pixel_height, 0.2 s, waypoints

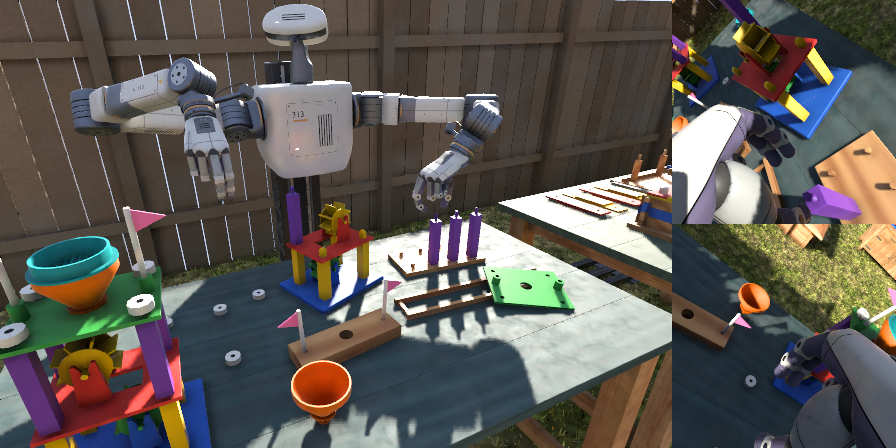R -233 227 730, 0 100 0, 39 0 -92, 53, tips 15 13 124, 24 80 125, 6 81 126, -10 40 66, -21 39 60. L 232 347 908, 0 100 0, 96 0 29, 43, tips 15 -17 124, 24 -76 125, 6 -76 125, -10 -40 66, -21 -39 59. Base. Camera 529, -1 40 92, 100 4 0

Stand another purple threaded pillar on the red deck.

R222186302500499500501t500500500i500501500m500501500r500500500l500500500 L435218141500500500501t500500500i500500500m500500500r500500500l500500500 B500500500
